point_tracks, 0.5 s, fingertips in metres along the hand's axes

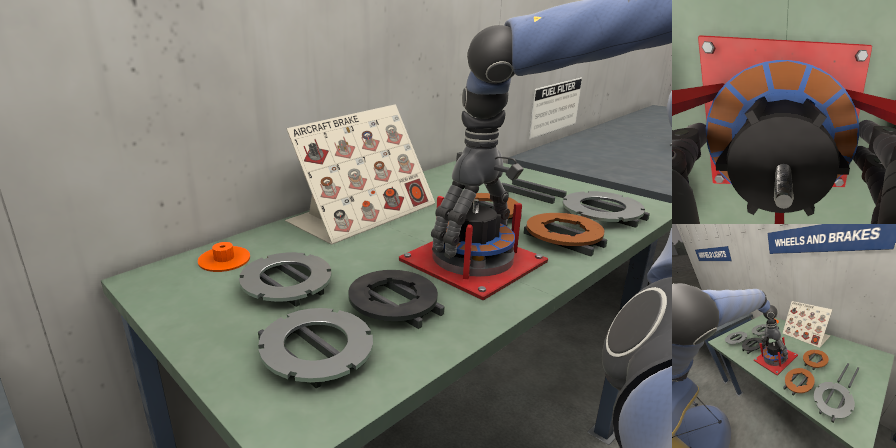R 272 16 1039, 3 92 40, -78 27 -56, 152, tips 0 -90 175, 15 86 177, -15 87 177. Base. Camera 513, -4 -91 -41
0: (477.5, 173.2, 0.991)
1: (499.3, 219.7, 1.087)
2: (443.5, 243.9, 0.991)
3 thumb: (0.000, -0.090, 0.175)
4 index: (0.015, 0.086, 0.177)
5 middle: (-0.015, 0.087, 0.177)
base: (0.000, 0.000, 0.000)

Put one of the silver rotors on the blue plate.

0: (468.6, 129.3, 0.951)
1: (491.3, 181.9, 1.047)
2: (432.6, 202.7, 0.951)
3 thumb: (0.000, -0.120, 0.156)
4 index: (0.015, 0.118, 0.160)
5 middle: (-0.015, 0.118, 0.161)
